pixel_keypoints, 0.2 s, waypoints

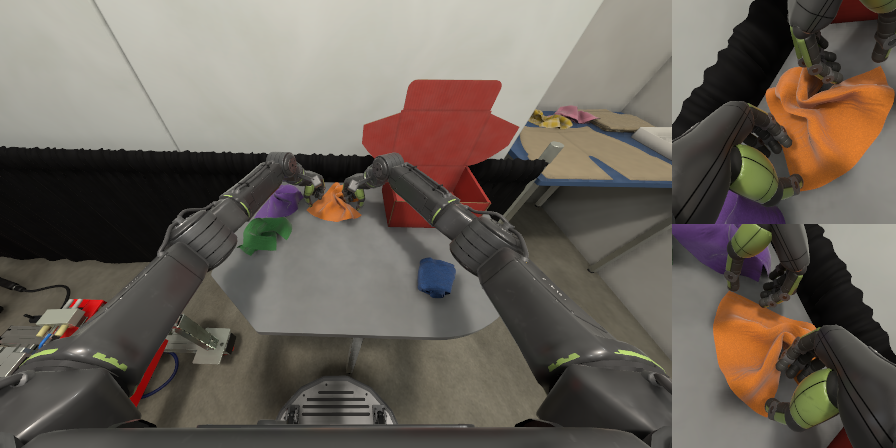R 60 -72 775, 0 67 74, -61 -59 53, 33, tips 15 23 124, 21 71 125, 4 70 125, -12 71 122, -28 74 109. L -76 -86 797, 0 67 74, -55 62 -56, 33, tips 15 -23 125, 21 -71 125, 4 -71 125, -13 -72 122, -28 -74 109. Base. Head 0 48. Camera 1360, 0 -67 -74

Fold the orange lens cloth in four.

R518425501522475497510461504t500499500i500500500m500500500r500501500l500500500 L475420501472470497483455504t500500500i500500500m500499500r500500500l500499500 B499499500
